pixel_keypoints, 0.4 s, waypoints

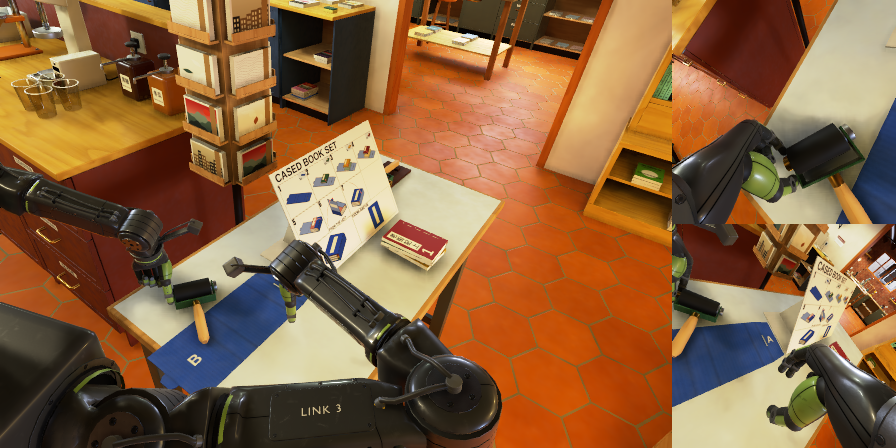R -83 155 838, -7 79 60, 2 -60 80, 50, tips 15 14 124, 24 79 126, 6 80 126, -10 40 66, -22 40 59. L -385 161 988, 12 93 35, 44 27 -85, 19, tips 15 -23 125, 15 -71 125, 6 -43 74, -10 -40 66, -21 -39 59. Base. Camera 778, 7 -79 -61

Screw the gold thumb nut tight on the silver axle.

R457548501455637501458597501t500500500i500501500m500500500r500500500l500500500 L325530505335609498335596506t500501500i500500500m500500500l501500499 B500500500
